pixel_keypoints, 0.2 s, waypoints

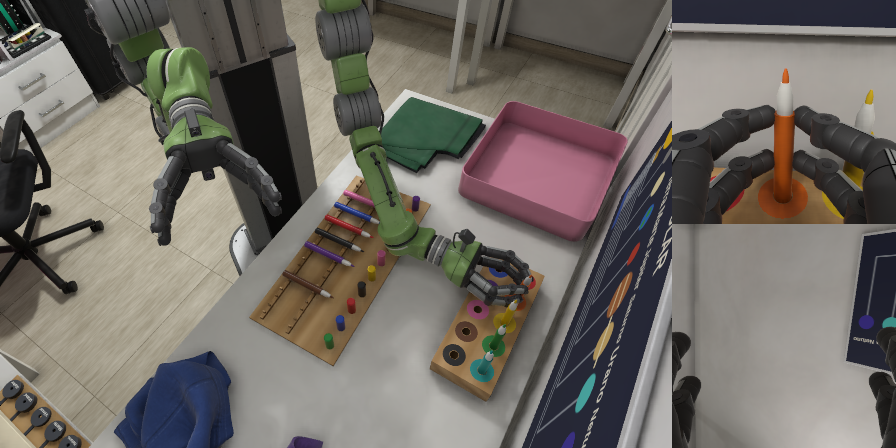R -152 -13 587, 34 85 -41, 93 -26 24, 126, tips 18 -74 147, 18 74 147, -18 74 147, -18 -74 147. L 347 119 849, 85 40 -34, -52 70 -48, 10, tips 18 13 146, 18 -13 146, -18 -13 146, -18 13 146. Base. Camera 1634, -7 -60 -80

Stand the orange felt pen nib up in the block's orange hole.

R363378500r500500500 L621556508677607507684586510t500501500i500499500m500499500r500501500 B500500500
